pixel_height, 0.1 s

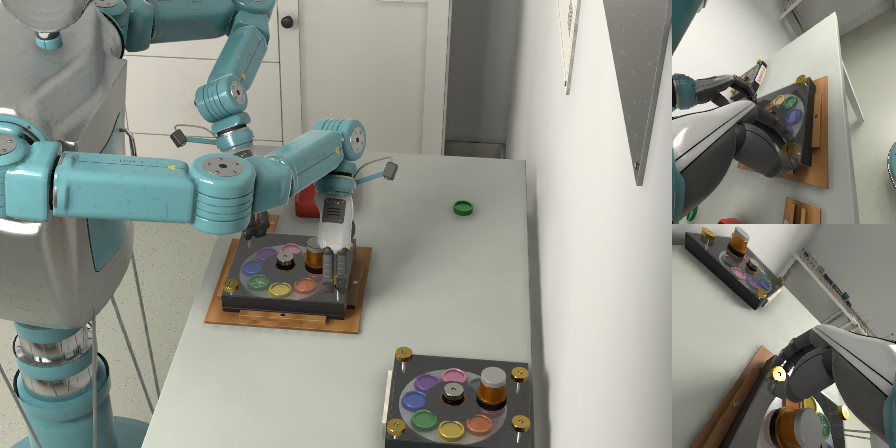R -5 1090 1427, 0 100 0, -16 0 -99, 23, tips 16 28 124, 24 67 126, 6 66 125. L -159 1091 1573, 0 100 0, -52 0 86, 17, tips 14 -31 124, 24 -63 125, 7 -63 125. Base. Camera 1150, 0 57 82, 100 1 0

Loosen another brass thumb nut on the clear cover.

R337277060500499500493t500503501i500495500m500497500 L247226059501500500502t500501500i500498500m500498500 B500500500
